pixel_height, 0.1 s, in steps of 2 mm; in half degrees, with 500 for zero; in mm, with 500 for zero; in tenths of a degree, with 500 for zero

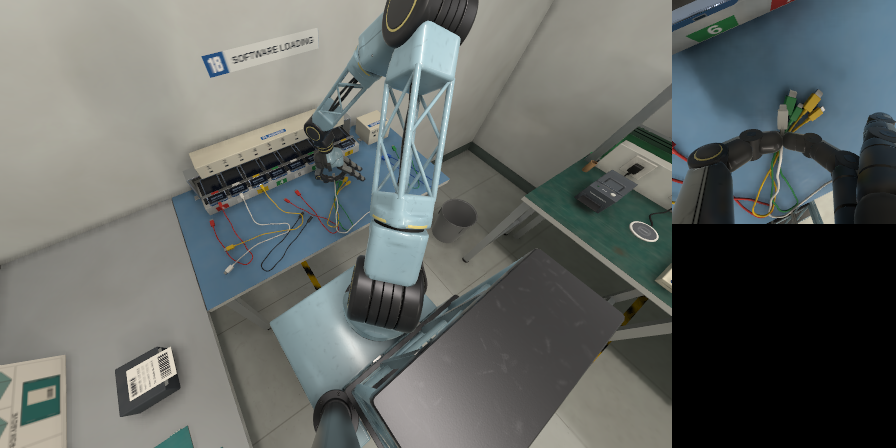R -5 784 721, 19 98 2, 98 -19 10, 0, tips 0 -14 158, 30 113 166, 0 7 161, -30 117 164. Base. Camera 1631, 0 85 53, 100 0 0

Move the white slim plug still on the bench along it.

R334178425500500500500t500503499i500504497m500494496r500495503 B500500500
